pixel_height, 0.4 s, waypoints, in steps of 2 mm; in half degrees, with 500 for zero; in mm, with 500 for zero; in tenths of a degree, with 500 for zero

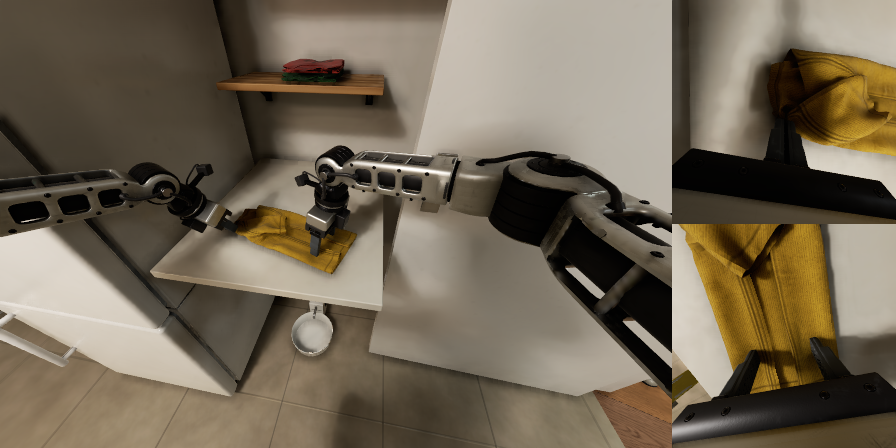R -31 388 398, -15 98 9, 45 -1 89, 70. L -275 383 443, 23 87 44, 89 -1 -45, 3. Base. Camera 1266, 0 65 76, 100 0 0

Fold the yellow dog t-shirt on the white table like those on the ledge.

R322240438500500500501 L226223446496501498502 B500500500
